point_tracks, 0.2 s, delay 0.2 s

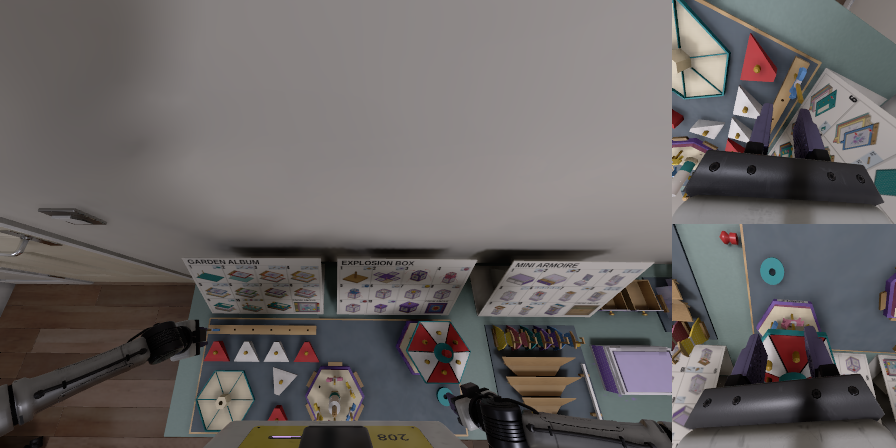R 336 465 656, 0 36 93, -97 23 -9, 48. L -418 350 757, 0 37 93, -23 -90 36, 28. Base. Head 0 69. Camera 995, 0 -36 -93
0: (487.4, 413.7, 0.545)
1: (473.0, 393.9, 0.660)
2: (449.6, 401.5, 0.653)
10: (175.1, 339.6, 0.645)
11: (198.5, 328.5, 0.766)
12: (199.0, 345.3, 0.748)
base: (0.000, 0.000, 0.000)
head: (0.001, 1.198)

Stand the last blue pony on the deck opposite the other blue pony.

0: (487.4, 413.6, 0.545)
1: (473.0, 393.8, 0.659)
2: (449.6, 401.4, 0.653)
10: (167.3, 335.1, 0.662)
11: (189.8, 325.4, 0.782)
12: (192.8, 340.8, 0.766)
